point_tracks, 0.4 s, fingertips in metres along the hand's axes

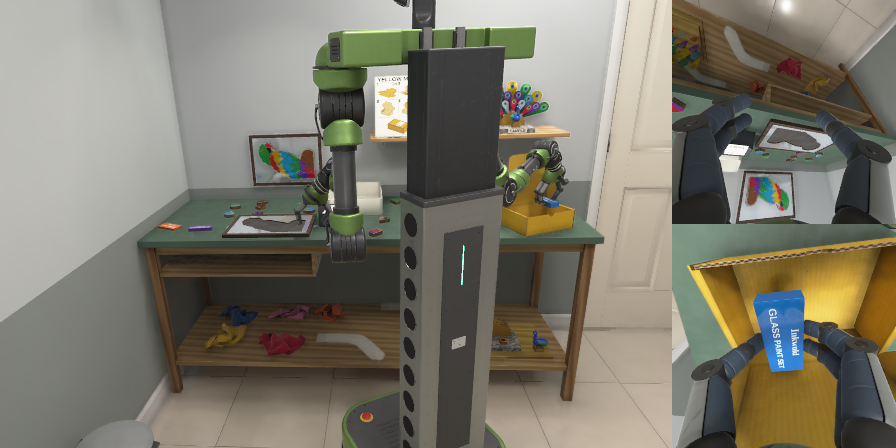R 867 -97 1945, -1 88 48, -95 14 -28, 37, tips 0 -28 145, 12 26 146, -12 26 146. L -85 -13 1703, -12 74 66, -97 5 -23, 72, tips 0 45 145, 12 -44 147, -12 -44 146. Base. Camera 703, -4 -94 -33
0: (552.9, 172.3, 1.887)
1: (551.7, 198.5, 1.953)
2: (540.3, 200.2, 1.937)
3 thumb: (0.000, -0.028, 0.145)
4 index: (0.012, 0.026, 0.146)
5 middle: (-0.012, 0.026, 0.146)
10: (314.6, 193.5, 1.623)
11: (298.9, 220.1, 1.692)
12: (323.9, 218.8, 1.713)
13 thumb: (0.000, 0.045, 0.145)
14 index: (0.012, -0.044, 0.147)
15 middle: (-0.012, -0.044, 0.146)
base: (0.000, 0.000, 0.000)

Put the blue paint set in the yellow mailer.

0: (552.1, 178.7, 1.896)
1: (549.5, 204.8, 1.960)
2: (541.1, 206.1, 1.948)
3 thumb: (0.000, -0.020, 0.143)
4 index: (0.012, 0.020, 0.145)
5 middle: (-0.012, 0.020, 0.145)
10: (308.6, 191.2, 1.640)
11: (292.9, 218.0, 1.706)
12: (317.1, 215.0, 1.737)
14 index: (0.012, -0.043, 0.147)
